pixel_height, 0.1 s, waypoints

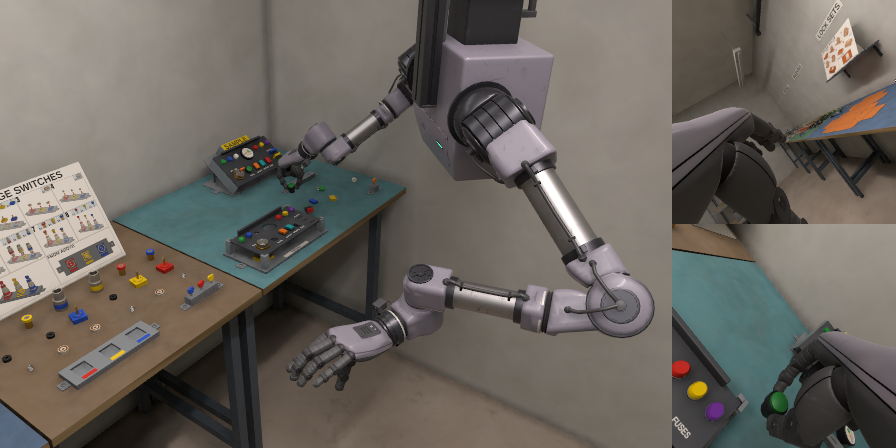R -136 856 1769, 3 98 18, -92 -4 39, 11, tips 14 28 124, 22 63 125, 5 45 63, -12 42 56, -28 40 51. L -23 754 789, -56 77 -32, 67 64 38, 96, tips 15 12 123, 26 -105 124, 5 -106 125, -16 -106 122, -40 -102 103. Base. Camera 981, 1 49 87, 100 -1 0

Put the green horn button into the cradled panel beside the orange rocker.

R283198124487490509489t504517495i499485495m500500500r500499500l500500500 L317377227500500500500 B500500500
